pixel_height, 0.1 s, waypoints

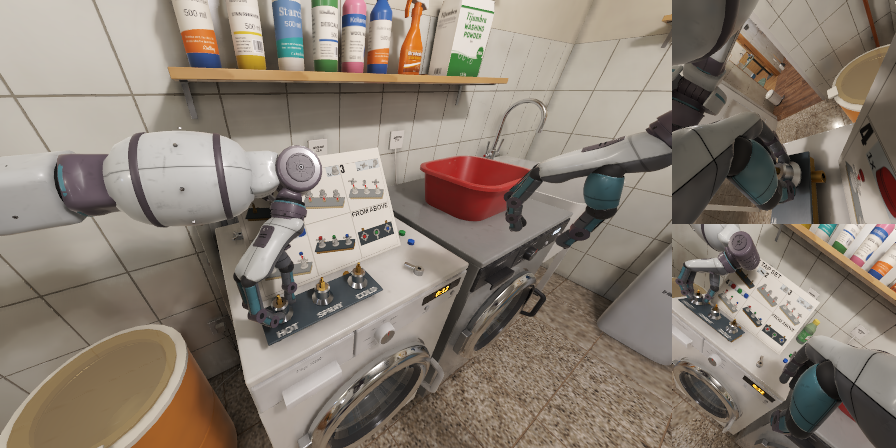R 364 214 336, -1 100 -1, -61 0 79, 47, tips 21 24 153, 30 91 155, 6 92 155. L -110 355 286, 20 97 -13, 54 0 84, 25, tips 21 -32 153, 29 -80 155, 4 -75 154. Base. Head -8 31. Camera 415, 0 52 85, 100 0 0

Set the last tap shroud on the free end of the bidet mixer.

R540228201500501500499t500500500 L277304059500448499508t501504500i500494500m500494500 B500500500 E496497
